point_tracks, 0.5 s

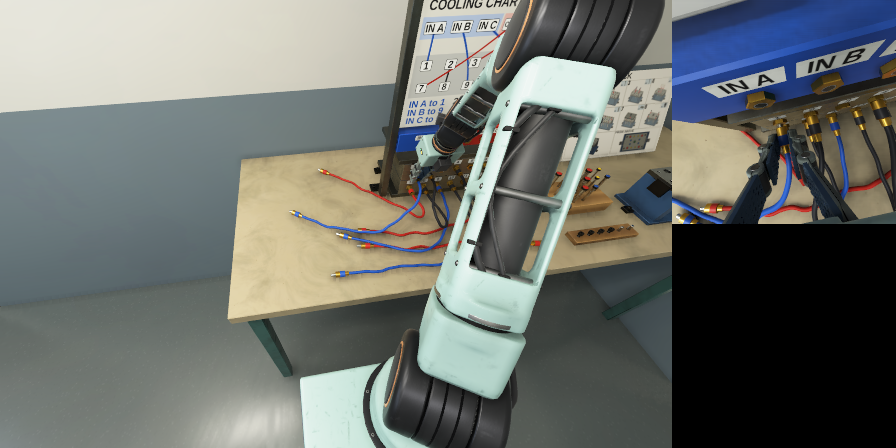R 252 -148 857, -7 27 96, 98 -14 11, 15. Base. Head -9 50. Camera 690, 0 -64 -77
0: (433.3, 155.0, 0.742)
1: (412.0, 175.4, 0.855)
2: (422.8, 174.0, 0.859)
base: (0.000, 0.000, 0.000)
head: (-0.162, 0.881)

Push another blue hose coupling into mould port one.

0: (430.7, 149.7, 0.754)
1: (412.3, 168.1, 0.870)
2: (418.4, 167.3, 0.872)
